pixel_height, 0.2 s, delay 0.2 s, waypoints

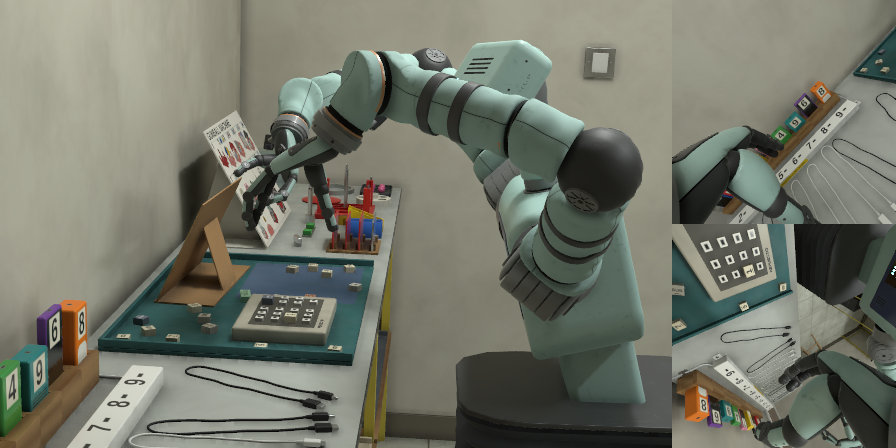R -127 337 1787, -75 30 -59, 63 60 -50, 49, tips 13 9 104, 18 70 105, 3 71 105. L -45 300 1354, 0 100 0, 100 0 -8, 81, tips 13 10 103, 18 -89 104, 3 -90 105. Base. Camera 616, 1 22 98, 100 -3 0

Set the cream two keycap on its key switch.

R278205223578439502501t500500500i500500500m500500500 L291221316500500500500 B500500500
